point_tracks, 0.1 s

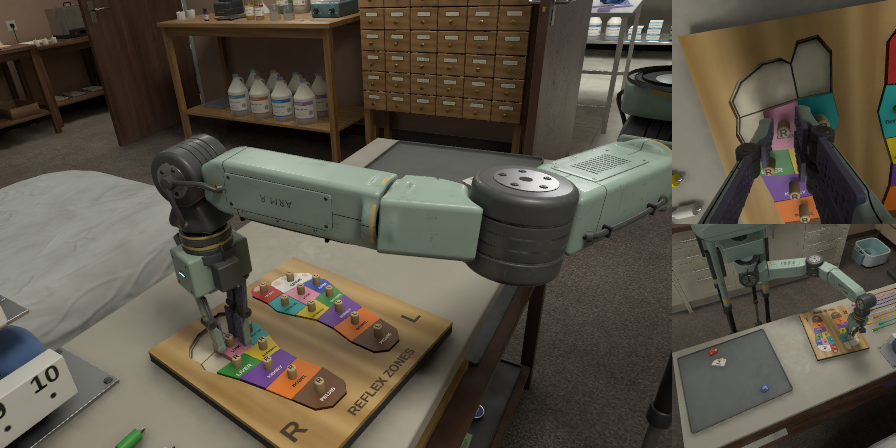R -150 153 705, 7 88 47, 74 -36 56, 20. Base. Camera 503, -7 -88 -47
0: (211.3, 259.9, 0.648)
1: (214.7, 339.5, 0.693)
2: (239.4, 325.7, 0.716)
base: (0.000, 0.000, 0.000)

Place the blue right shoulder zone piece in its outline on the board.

0: (210.6, 249.2, 0.645)
1: (212.8, 330.7, 0.689)
2: (240.1, 315.7, 0.714)
